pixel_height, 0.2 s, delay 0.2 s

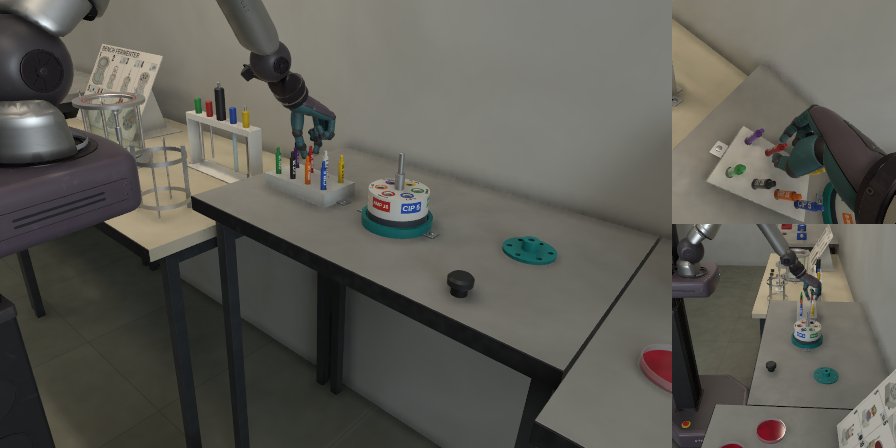R -48 342 1078, 3 100 3, 66 -4 75, 10, tips 15 29 124, 15 64 125, 6 44 75, -10 40 66, -21 39 60. Base. Camera 422, 1 43 90, 100 -2 0

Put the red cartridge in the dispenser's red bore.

R310151077500500500493t500505500i500496500m500500499l500500500 B500500500
